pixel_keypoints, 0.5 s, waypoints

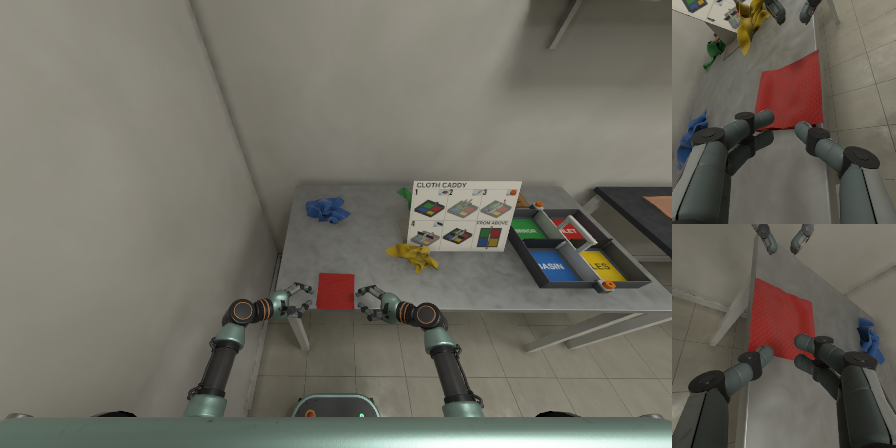R 87 256 757, -69 2 72, 0 -100 2, 20, tips 0 -19 146, 12 18 146, -12 18 147. L -95 249 763, 70 2 72, 0 100 -2, 20, tips 0 19 146, 12 -18 146, -12 -18 146. Base. Head 0 49. Camera 1610, 0 -66 -75

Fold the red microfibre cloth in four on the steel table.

R554621506524622503524595506t500488500i500513500m500513500 L438618482468616489468599489t500500500i500500500m500500500 B500500500 E497502
